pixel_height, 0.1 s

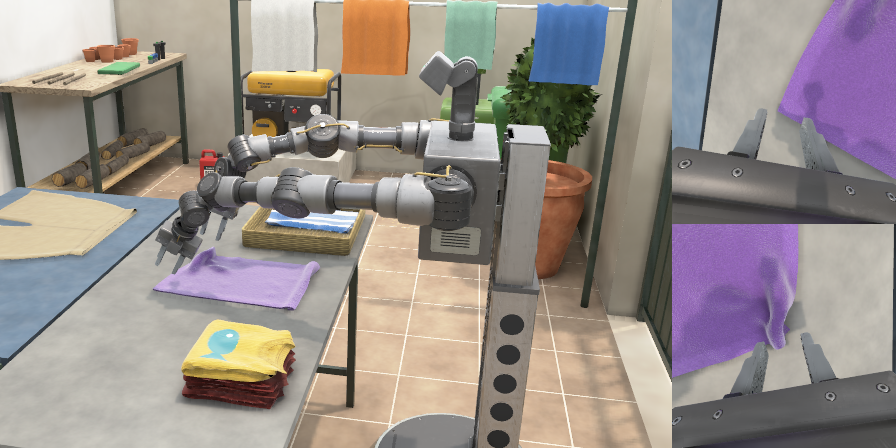R -366 833 2008, -31 95 -5, -93 -30 20, 40. L -454 844 1801, -44 88 20, 88 46 -9, 40. Base. Camera 923, 1 37 93, 100 -1 0

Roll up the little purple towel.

R211232090500500499500 L168264079500500499500 B500500500
